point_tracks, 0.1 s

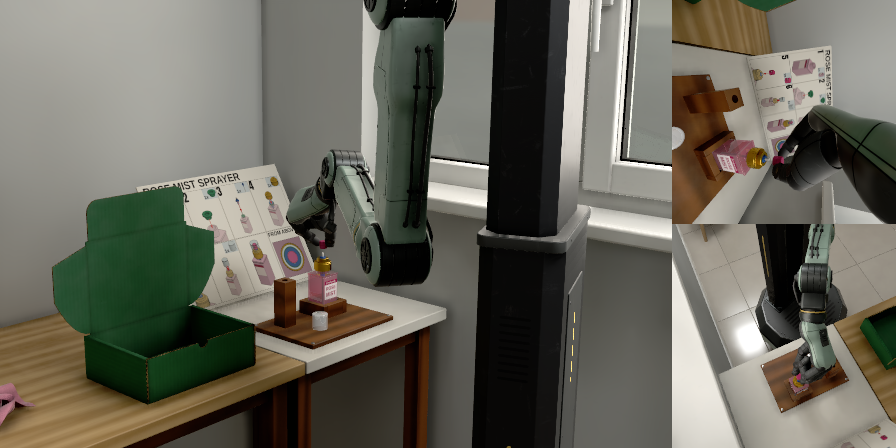R -28 34 2082, 31 59 74, -88 -12 46, 2, tips 20 42 148, 21 72 150, 8 53 78, -14 51 69. Camera 669, 1 -97 -22
0: (302.5, 204.2, 1.993)
1: (326.1, 239.7, 2.077)
2: (317.1, 238.3, 2.087)
3: (0.020, 0.042, 0.148)
4: (0.021, 0.072, 0.150)
5: (0.008, 0.053, 0.078)
6: (-0.014, 0.051, 0.069)

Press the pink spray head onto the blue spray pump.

0: (301.9, 208.5, 1.995)
1: (325.1, 243.6, 2.079)
2: (316.8, 242.4, 2.089)
3: (0.020, 0.048, 0.147)
4: (0.022, 0.066, 0.148)
